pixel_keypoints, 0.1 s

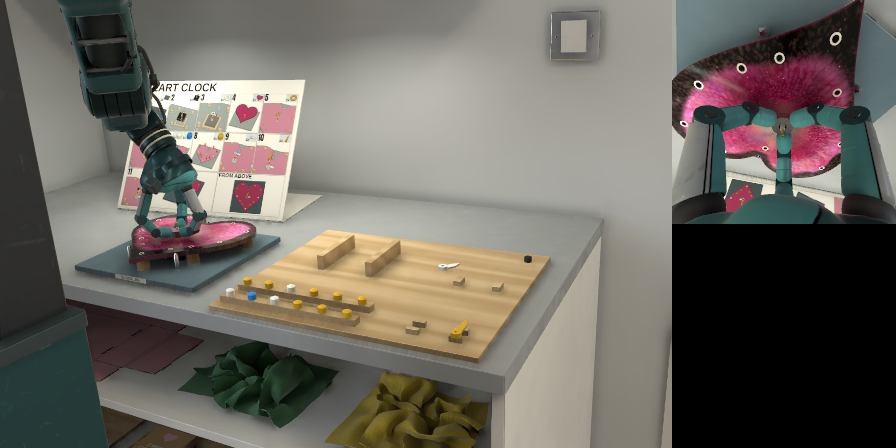R -284 21 1296, 7 94 32, -84 -12 53, 19, tips 0 -18 136, 14 8 135, -15 9 136. Base. Camera 1314, -7 -95 -32

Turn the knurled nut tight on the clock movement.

R333419500345518500340512500t500507495i490494493m511493492 B500500500
